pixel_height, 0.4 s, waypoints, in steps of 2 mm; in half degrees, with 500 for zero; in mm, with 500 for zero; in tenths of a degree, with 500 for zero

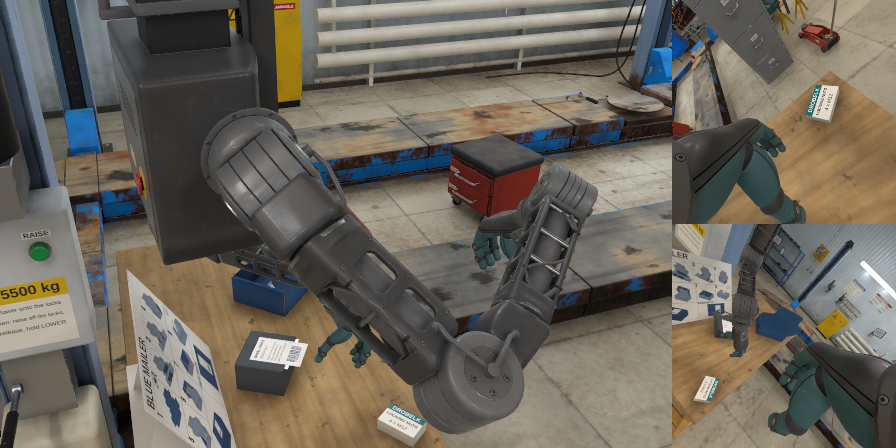R 282 641 937, 9 99 7, -53 -1 85, 43, tips 15 18 124, 21 75 125, 4 76 125, -13 76 122. L 12 945 1045, -41 91 -3, -86 -40 -33, 78, tips 15 0 124, 21 -93 125, 4 -94 125, -13 -93 122. Base. Camera 1879, 0 51 86, 100 -1 0

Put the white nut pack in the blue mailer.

R496269619500500500499t500501500i500500500m500500500r500500500 L375379463511461473500t500501500i500499500m500499500r500499500 B500500500
